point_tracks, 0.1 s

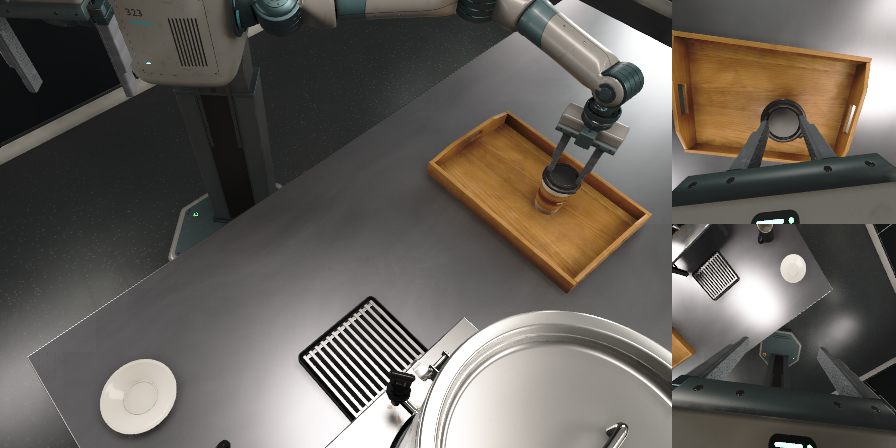R -362 -200 735, -1 56 83, -100 -5 2, 128. L 537 -122 1207, -1 56 83, 81 49 -32, 56. Camera 1976, 1 -56 -83
0: (40.8, 5.4, 0.636)
1: (131.6, 84.3, 0.734)
2: (28.7, 79.5, 0.737)
10: (586.6, 134.5, 1.107)
11: (581.2, 178.0, 1.194)
12: (550.0, 163.1, 1.219)

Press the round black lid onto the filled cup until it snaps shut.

0: (40.4, 5.2, 0.635)
1: (131.3, 84.2, 0.733)
2: (28.4, 79.4, 0.737)
10: (588.1, 131.6, 1.100)
11: (582.6, 175.8, 1.188)
12: (551.2, 160.8, 1.212)
